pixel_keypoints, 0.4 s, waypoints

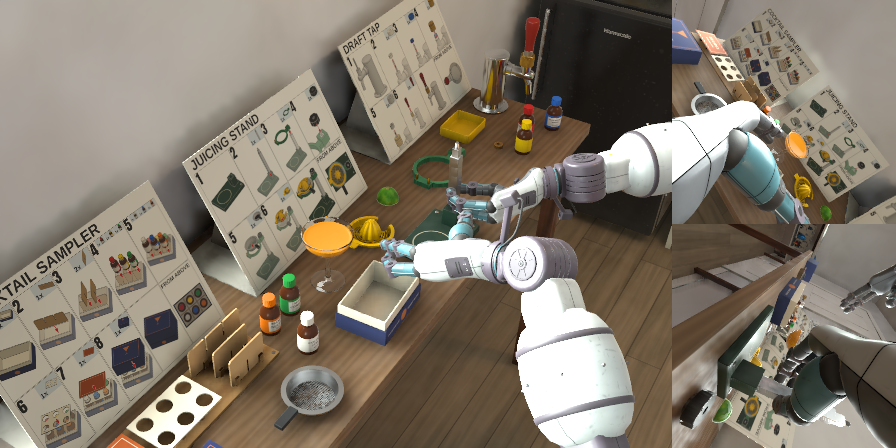R 254 -62 1775, -82 -22 54, -56 52 -64, 15, tips 22 39 153, 34 74 154, 9 75 154. L 155 17 1448, -12 -31 94, 92 -39 -1, 119, tips 21 13 152, 30 -130 154, 6 -130 154. Base. Camera 1163, 0 -78 -63

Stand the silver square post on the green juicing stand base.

R673477504623457501618464507t502517495i499491497m499492497 L607550500t500500500
